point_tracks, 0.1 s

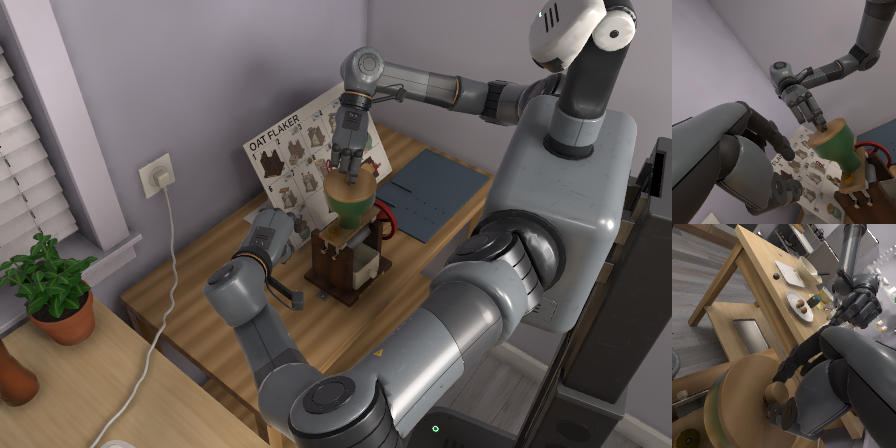R 26 -104 1232, -15 75 65, -16 63 -76, 9, tips 17 29 123, 25 63 124, 6 45 64, -14 43 56. L -81 25 1054, 16 12 98, -19 98 -9, 11, tips 17 -27 123, 25 -66 125, 6 -44 75, -13 -40 67. Base. Camera 1090, 0 -72 -69
0: (357.6, 124.4, 1.155)
1: (348.5, 169.7, 1.243)
2: (346.5, 177.4, 1.221)
3: (0.017, 0.029, 0.123)
4: (0.025, 0.063, 0.124)
5: (0.006, 0.045, 0.064)
6: (-0.014, 0.043, 0.056)
10: (271.6, 229.2, 0.937)
11: (287.9, 245.3, 1.053)
12: (291.3, 228.4, 1.056)
13: (0.017, -0.027, 0.123)
14: (0.025, -0.066, 0.125)
15: (0.006, -0.044, 0.075)
16: (-0.013, -0.040, 0.067)
base: (0.000, 0.000, 0.000)

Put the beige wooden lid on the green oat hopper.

0: (357.4, 125.0, 1.155)
1: (348.0, 171.3, 1.241)
2: (346.6, 176.7, 1.225)
3: (0.017, 0.028, 0.123)
4: (0.025, 0.062, 0.124)
6: (-0.013, 0.043, 0.056)
10: (271.6, 229.2, 0.937)
11: (288.0, 245.5, 1.053)
12: (291.4, 228.4, 1.056)
13: (0.017, -0.028, 0.123)
